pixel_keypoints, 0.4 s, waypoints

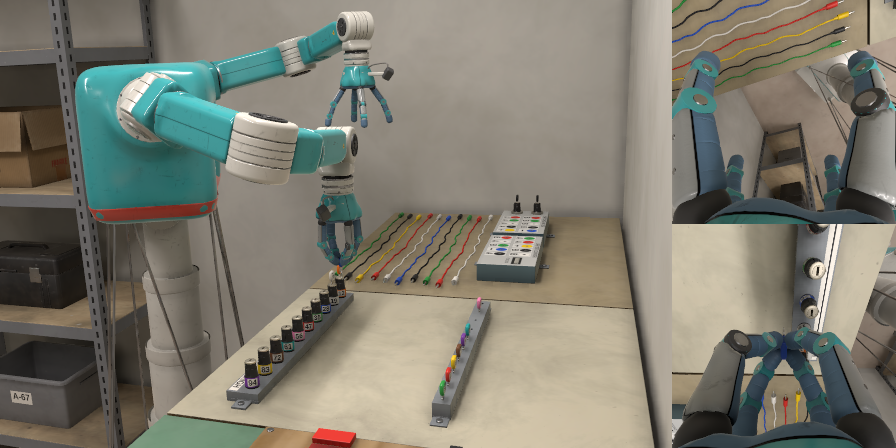R 9 65 1356, 4 97 22, -46 -18 87, 7, tips 0 -10 122, 10 0 122, 0 10 122, -10 0 122. L 54 -245 1701, 5 97 23, 13 22 -97, 126, tips 0 73 123, 73 0 123, 0 -73 123, -73 0 123. Base. Camera 498, -5 -97 -23

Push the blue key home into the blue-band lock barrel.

R483461502488555505484551500t500507496i489500494m500491495r511500494 L520267500527348500517340500 B500500499
